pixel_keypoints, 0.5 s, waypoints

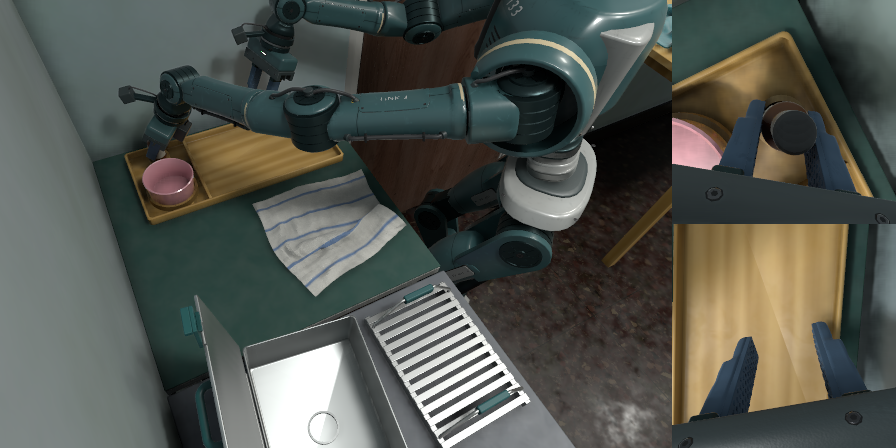R -171 -276 1063, -36 76 55, -68 -61 40, 44. L -390 -165 1045, -50 44 75, 20 -78 59, 30. Base. Camera 1617, 6 -59 -80

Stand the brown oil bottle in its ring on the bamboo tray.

R438235500 L335339506324384497320394514 B500500500
